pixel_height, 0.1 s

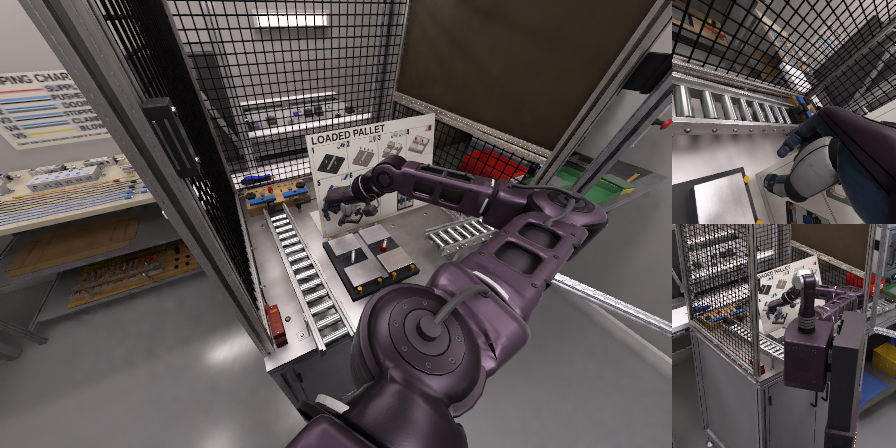R -4 397 439, -13 99 6, -90 -14 41, 11, tips 13 23 104, 13 57 105, 6 36 62, -8 34 55, -18 33 50. Base. Head -60 43. Camera 514, 0 68 73, 100 0 0

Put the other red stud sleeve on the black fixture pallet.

R334219117500500500501t500500500i500500500m500500500l500500500 B521514548
